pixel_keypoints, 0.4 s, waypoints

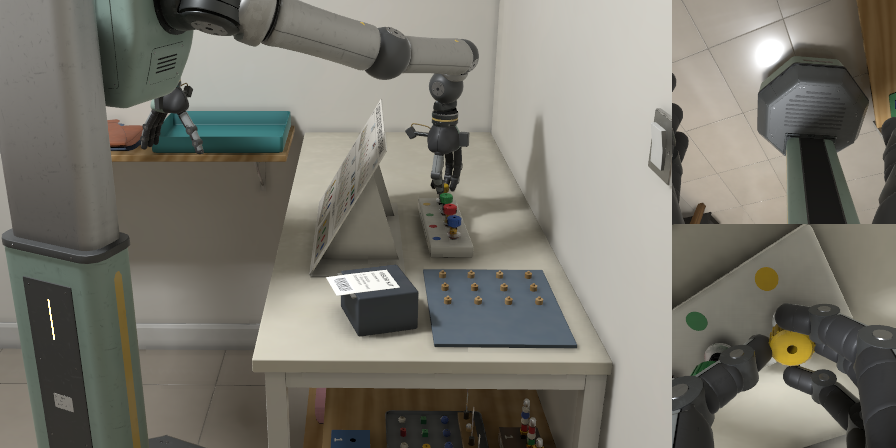R 249 -91 1958, 1 93 37, 44 -34 83, 23, tips 0 -16 144, 23 4 142, 0 25 148, -23 5 143. L -403 -198 2081, 1 93 37, 90 16 -41, 126, tips 0 76 145, 23 -74 147, 0 -74 147, -23 -74 147. Base. Camera 721, -1 -93 -37

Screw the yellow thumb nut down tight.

R607365501600442506608437497t500517493i500503501m500474491r500500500 L334309500 B500500500
